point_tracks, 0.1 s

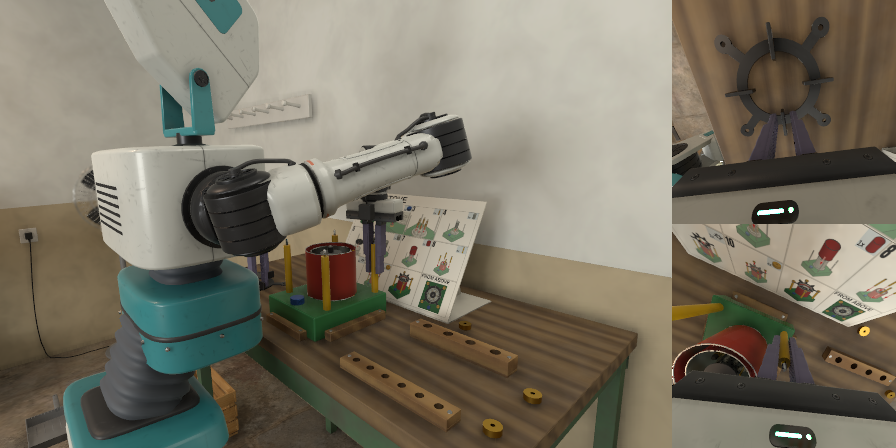R 94 105 948, 3 98 18, 82 8 -57, 16. L -226 175 1163, 3 98 18, 76 -14 64, 24. Base. Camera 398, -3 -98 -18
0: (373.2, 217.3, 0.926)
1: (367.5, 265.3, 0.958)
2: (380.3, 267.4, 0.938)
10: (255.9, 242.7, 1.141)
11: (265.2, 280.4, 1.177)
12: (252.2, 284.0, 1.149)
base: (0.000, 0.000, 0.000)

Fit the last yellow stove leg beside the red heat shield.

0: (373.2, 218.6, 0.926)
1: (370.2, 266.9, 0.954)
2: (377.5, 268.1, 0.942)
10: (255.9, 242.7, 1.141)
11: (265.1, 280.4, 1.177)
12: (252.1, 283.9, 1.149)
